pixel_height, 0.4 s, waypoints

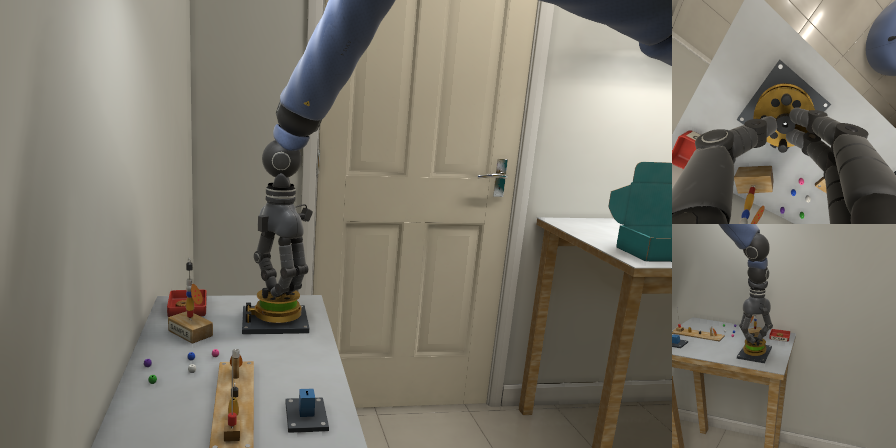R -101 423 1117, -1 100 -1, 68 0 -73, 13, tips 0 -20 176, 15 16 177, -15 14 176. Base. Camera 505, 1 25 97, 100 -5 0

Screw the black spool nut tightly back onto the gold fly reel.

R278284081500596499487t500519492i500488496m500492497 B500500500
